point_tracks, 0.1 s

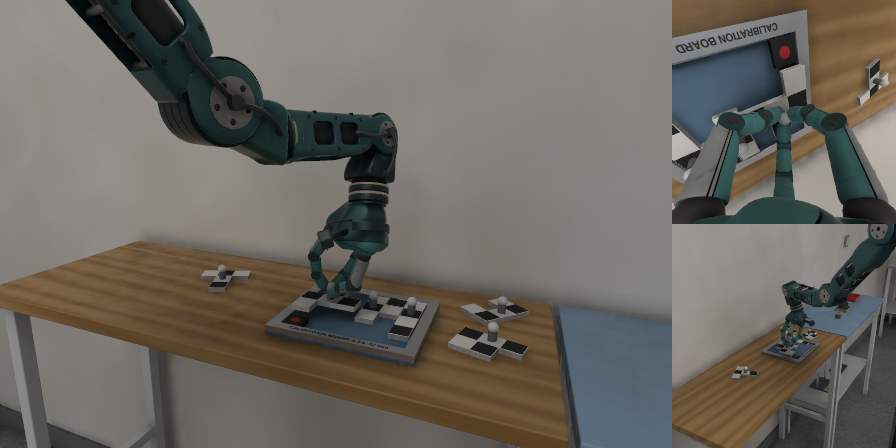R -6 98 730, -36 81 47, -35 -58 73, 9, tips 0 -12 151, 12 7 152, -11 6 152. Camera 328, 1 -97 -24
0: (360.0, 224.0, 0.673)
1: (334.7, 289.5, 0.719)
2: (328.5, 277.3, 0.740)
3: (0.000, -0.012, 0.151)
4: (0.012, 0.007, 0.152)
5: (-0.011, 0.006, 0.152)

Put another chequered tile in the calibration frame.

0: (360.2, 226.8, 0.673)
1: (334.5, 289.9, 0.724)
2: (330.1, 281.4, 0.738)
3: (0.000, 0.002, 0.144)
4: (-0.010, -0.003, 0.138)
5: (0.010, -0.004, 0.139)
